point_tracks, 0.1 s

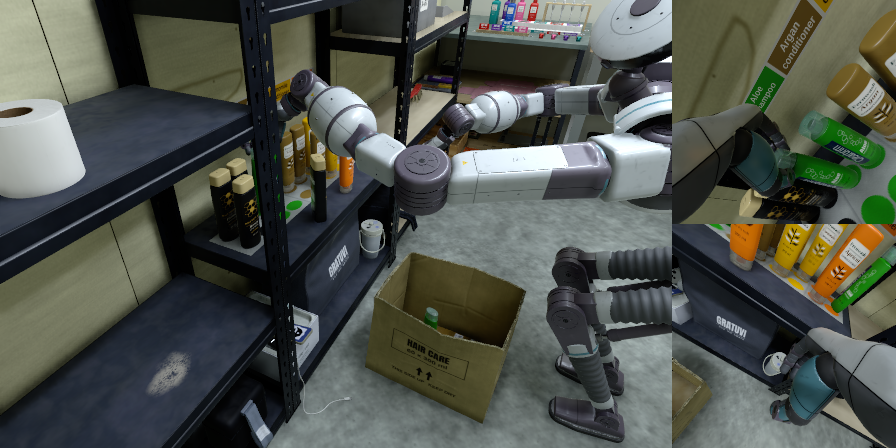R 336 -168 1624, 14 86 49, -87 -13 47, 51, tips 21 22 153, 30 93 155, 6 94 155. L -230 -214 1289, -34 89 29, 82 43 -38, 25, tips 22 -35 153, 30 -80 154, 6 -81 154. Base. Camera 1339, 0 -83 -55
0: (423.5, 147.8, 1.565)
1: (433.9, 178.9, 1.607)
2: (415.6, 177.4, 1.640)
3: (0.021, 0.022, 0.153)
4: (0.030, 0.093, 0.155)
5: (0.006, 0.094, 0.155)
10: (269.8, 112.0, 1.254)
11: (263.4, 153.9, 1.280)
12: (252.1, 148.3, 1.297)
13: (0.022, -0.035, 0.153)
14: (0.030, -0.080, 0.154)
15: (0.006, -0.081, 0.154)
base: (0.000, 0.000, 0.000)

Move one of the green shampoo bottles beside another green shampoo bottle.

0: (423.7, 147.8, 1.565)
1: (434.1, 178.9, 1.607)
2: (415.7, 177.4, 1.640)
10: (266.7, 111.6, 1.272)
11: (259.5, 152.4, 1.296)
12: (251.3, 149.0, 1.305)
13: (0.025, -0.066, 0.142)
14: (0.029, -0.061, 0.147)
15: (0.006, -0.071, 0.150)
